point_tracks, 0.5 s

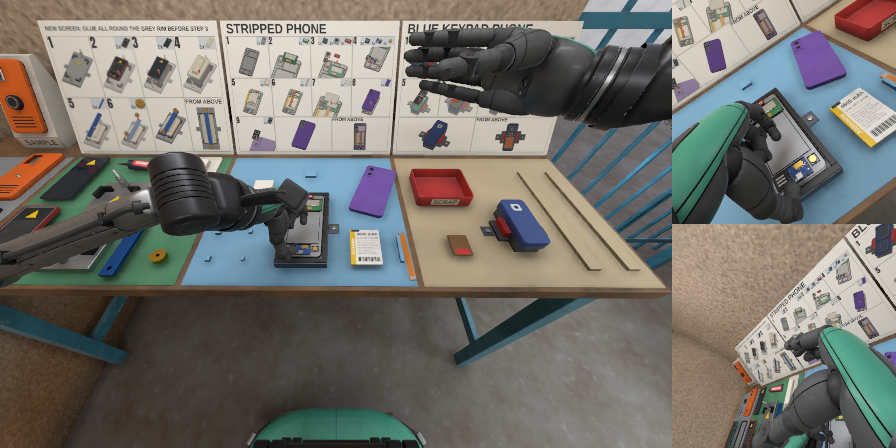R 99 -175 257, -100 1 1, 1 -70 72, 96, tips 15 -12 123, 21 106 124, 4 106 125, -13 107 122, -28 104 102. L -65 24 440, 25 67 70, -19 74 -64, 33, tips 14 -14 112, 15 -80 113, 6 -44 73, -10 -40 63, -22 -40 57. Base. Head 0 38. Camera 1220, 0 -64 -76
0: (547.1, 52.5, 0.255)
1: (448.1, 68.5, 0.215)
2: (417.2, 44.3, 0.298)
3: (0.015, -0.012, 0.123)
4: (0.021, 0.106, 0.124)
5: (0.004, 0.106, 0.125)
6: (-0.013, 0.107, 0.122)
7: (-0.028, 0.104, 0.102)
10: (269.1, 183.7, 0.355)
11: (294.0, 248.3, 0.423)
12: (302.4, 225.1, 0.456)
13: (0.014, -0.014, 0.112)
14: (0.015, -0.080, 0.113)
15: (0.006, -0.044, 0.073)
16: (-0.010, -0.040, 0.063)
17: (-0.022, -0.040, 0.057)
base: (0.000, 0.000, 0.000)
head: (0.001, 0.664)

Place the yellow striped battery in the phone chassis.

0: (546.9, 52.6, 0.255)
1: (447.9, 68.6, 0.215)
2: (417.0, 44.3, 0.298)
10: (307.1, 168.4, 0.371)
11: (313.3, 239.3, 0.426)
12: (336.3, 222.1, 0.454)
13: (0.015, -0.011, 0.112)
14: (0.015, -0.082, 0.113)
15: (0.006, -0.044, 0.075)
16: (-0.010, -0.040, 0.066)
17: (-0.021, -0.040, 0.059)
